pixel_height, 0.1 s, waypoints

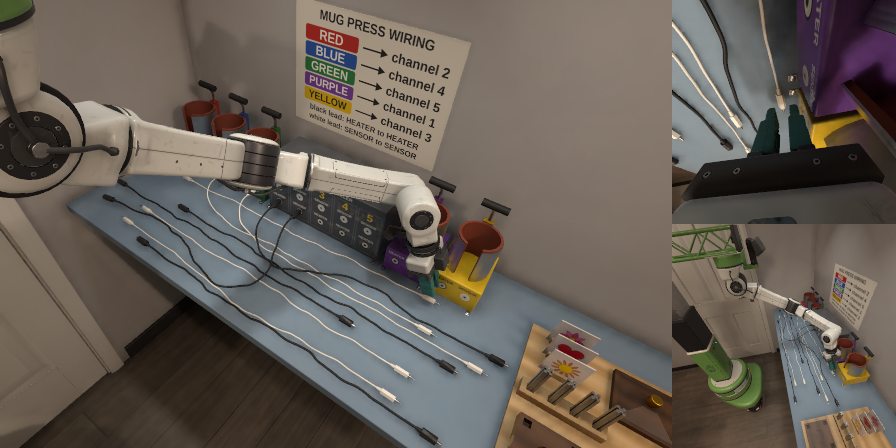R 271 685 531, 33 94 -10, 50 -8 86, 18. Base. Camera 736, 5 69 72, 100 -8 0

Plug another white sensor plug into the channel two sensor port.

R428292027500501500500 B500501500
